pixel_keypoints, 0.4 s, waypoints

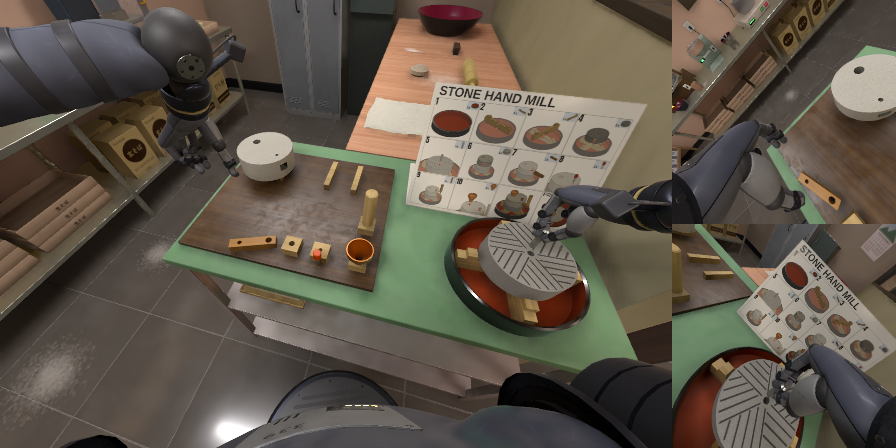R 392 16 457, 0 62 78, 0 -78 62, 0, tips 15 38 124, 24 51 125, 6 56 125, -10 43 56, -22 42 51. L -237 -112 486, 19 68 71, 88 21 -43, 75, tips 15 -2 124, 23 -92 126, 6 -92 125, -10 -40 66, -22 -39 59. Base. Head -7 52. Camera 528, 0 -62 -78

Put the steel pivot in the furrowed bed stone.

R765449503713523506709513499t502515494i497494497m499491496r500500500l500500500 L342323502396419504367411499t500500500i500500500r500500500l500500500 B500500500
